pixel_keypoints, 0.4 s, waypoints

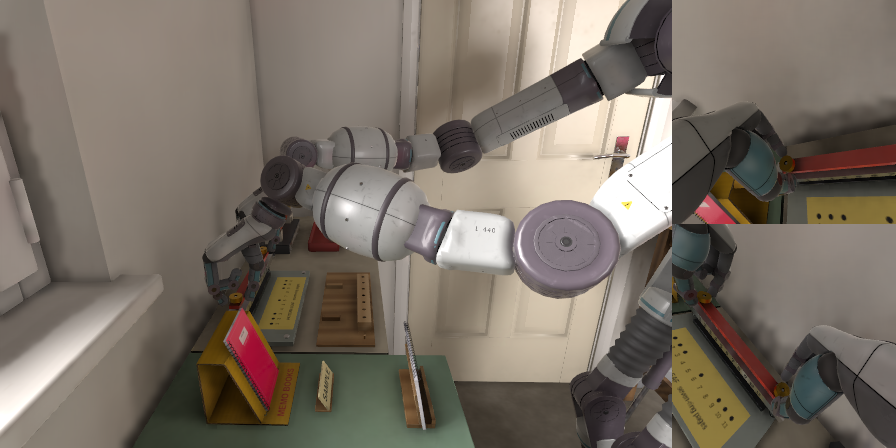R -191 57 1013, 2 94 33, -94 13 -32, 16, tips 22 33 153, 23 84 155, 9 54 93. L -198 139 790, 1 94 35, 95 -12 30, 16, tips 21 -32 153, 23 -83 155, 9 -54 93. Base. Camera 485, -2 -94 -34

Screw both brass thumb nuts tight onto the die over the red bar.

R420464501430530499419533502t500500500i500500500m500500500 L393520502411600502389606500t499499500i500500500m500500500 B500500500
